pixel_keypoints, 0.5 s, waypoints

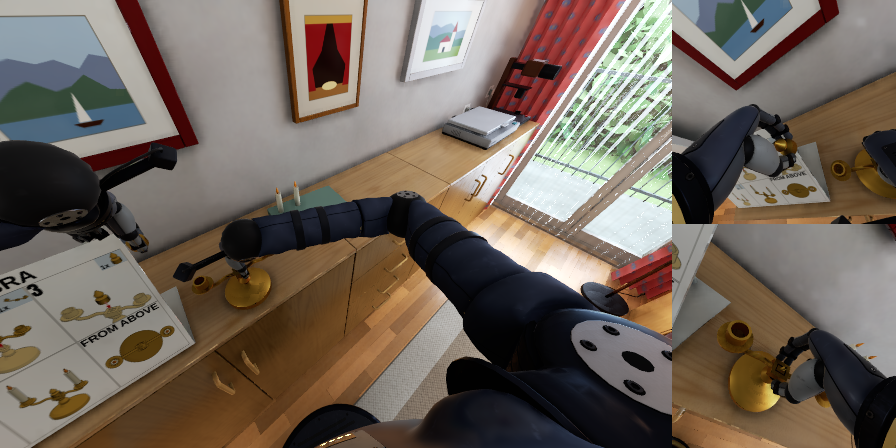R -244 114 575, -3 71 71, -64 -56 53, 28, tips 15 24 124, 24 67 126, 7 67 126, -10 43 56, -22 42 51. L -350 28 390, -9 64 76, 78 52 -35, 19, tips 15 -28 124, 24 -62 125, 6 -62 125, -10 -43 56, -22 -41 51. Base. Camera 593, 2 -70 -71

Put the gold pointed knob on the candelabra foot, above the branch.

R388503422408565436398541442t500498500i500504500m500505500r500498508l501498506 L305455642345529616334523590t501489497i499507498m500505498r500500500l501501500 B500500500
